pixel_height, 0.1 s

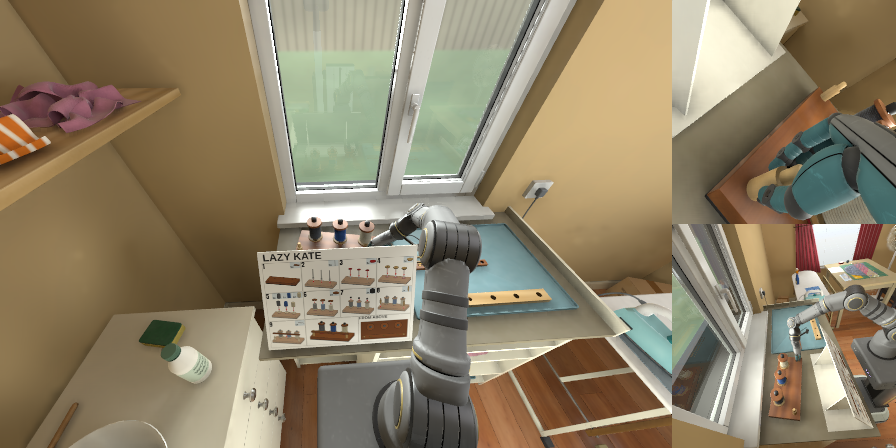R 152 653 513, -2 100 3, -100 -2 -1, 13, tips 13 27 105, 18 52 105, 3 52 105. Base. Camera 717, 0 69 72, 100 0 0

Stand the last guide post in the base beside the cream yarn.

R376255060500500500488t501512496i499491497m500496498 B500500500
